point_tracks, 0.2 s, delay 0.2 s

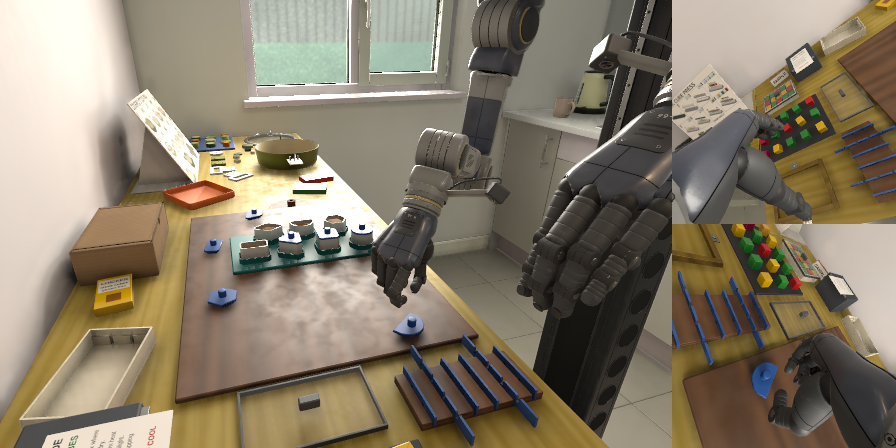R 111 117 631, 1 91 41, -61 33 -72, 13, tips 17 27 107, 17 67 108, 6 44 74, -10 40 66, -22 39 59. L 213 40 346, 1 91 41, 92 -17 36, 96, tips 15 12 123, 21 -106 124, 4 -106 125, -13 -107 122, -28 -104 102. Base. Camera 1278, -1 -91 -41
0: (411.6, 228.4, 0.581)
1: (411.0, 293.2, 0.643)
2: (400.9, 303.0, 0.619)
3: (0.017, 0.027, 0.107)
4: (0.017, 0.067, 0.108)
5: (0.006, 0.044, 0.074)
6: (-0.010, 0.040, 0.066)
7: (-0.022, 0.039, 0.059)
10: (624.3, 128.7, 0.297)
11: (628.6, 256.7, 0.367)
12: (533.9, 285.5, 0.325)
13: (0.015, 0.012, 0.123)
14: (0.021, -0.106, 0.124)
15: (0.004, -0.106, 0.125)
16: (-0.013, -0.107, 0.122)
17: (-0.028, -0.104, 0.102)
base: (0.000, 0.000, 0.000)

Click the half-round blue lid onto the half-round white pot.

0: (416.5, 242.9, 0.569)
1: (415.5, 307.8, 0.630)
2: (405.5, 318.4, 0.606)
3: (0.017, 0.027, 0.106)
4: (0.017, 0.066, 0.108)
6: (-0.010, 0.040, 0.065)
7: (-0.021, 0.039, 0.059)
10: (624.2, 129.1, 0.296)
11: (628.6, 257.0, 0.366)
12: (533.8, 286.0, 0.325)
